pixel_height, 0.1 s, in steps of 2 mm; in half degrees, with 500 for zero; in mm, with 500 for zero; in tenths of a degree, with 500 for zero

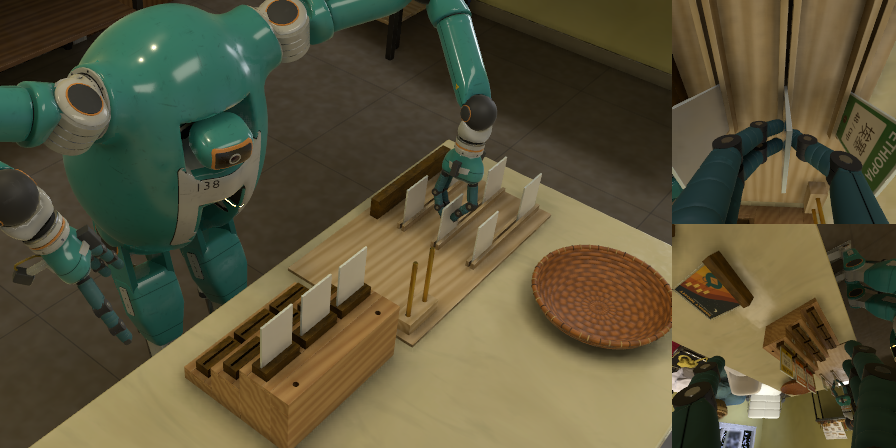R -271 931 930, 46 88 14, -31 1 95, 126, tips 0 -75 146, 12 74 147, -12 74 147. L 305 1194 1485, -13 98 -15, 77 0 -63, 1, tips 0 11 146, 12 -8 147, -12 -8 147. Base. Camera 2025, 3 64 77, 100 -5 0

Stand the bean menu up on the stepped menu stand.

R115297547t500500500i500500500m500500500 L450211416500500500499t500488493i500509495m500509495
